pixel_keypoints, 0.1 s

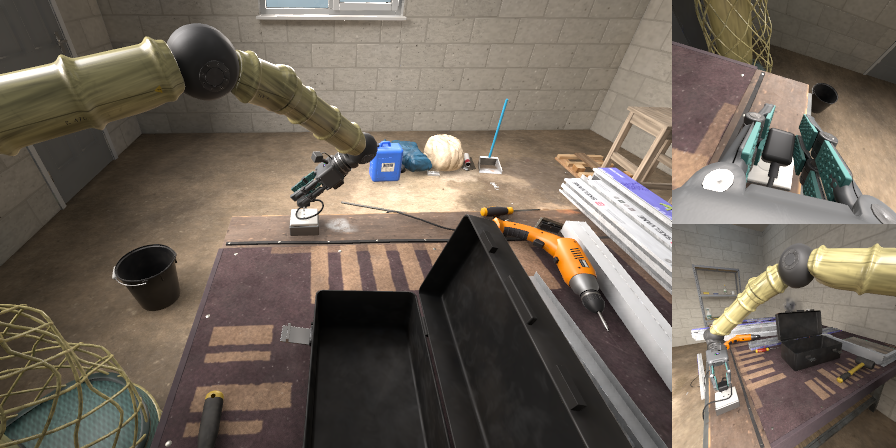R -107 -88 1025, -78 53 34, -4 -59 81, 35. Camera 654, 1 -80 -59

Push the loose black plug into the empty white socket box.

R494420500463457514464452487
